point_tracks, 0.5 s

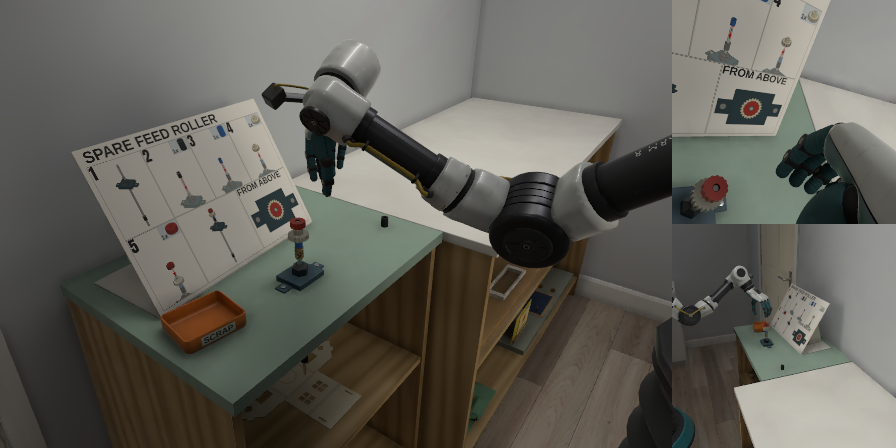R -24 -74 856, 1 89 46, -28 -44 85, 50, tips 15 14 124, 21 80 125, 4 80 125, -12 80 122, -27 82 109. Base. Camera 524, -1 -89 -46
0: (319.0, 109.8, 0.800)
1: (326.1, 187.6, 0.826)
2: (315.7, 172.4, 0.886)
3: (0.015, 0.014, 0.124)
4: (0.021, 0.080, 0.125)
5: (0.004, 0.080, 0.125)
6: (-0.012, 0.080, 0.122)
7: (-0.027, 0.082, 0.109)
base: (0.000, 0.000, 0.000)

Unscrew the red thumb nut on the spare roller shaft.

0: (293.9, 145.4, 0.828)
1: (300.8, 218.2, 0.858)
2: (293.7, 204.1, 0.908)
3: (0.015, 0.019, 0.124)
4: (0.021, 0.075, 0.126)
5: (0.004, 0.074, 0.125)
6: (-0.012, 0.075, 0.122)
7: (-0.027, 0.077, 0.109)
